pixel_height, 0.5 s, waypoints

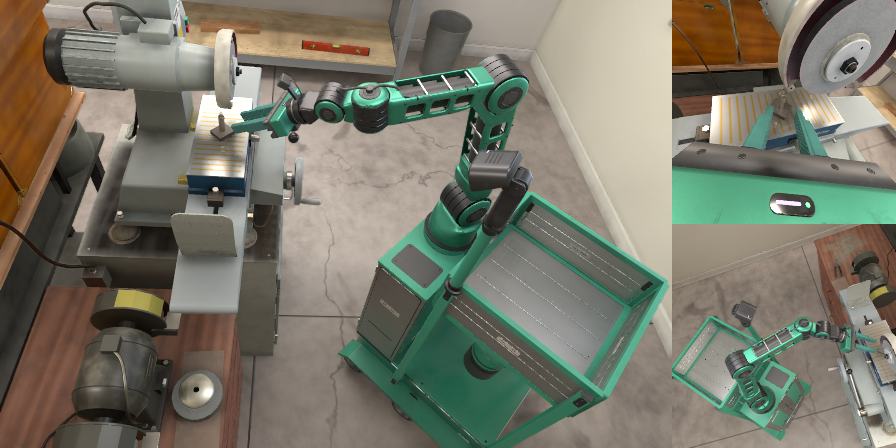R -140 818 916, -79 55 29, 33 -2 94, 40. Camera 1282, 10 80 60, 99 -12 0

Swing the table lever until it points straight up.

R282123443533471483515
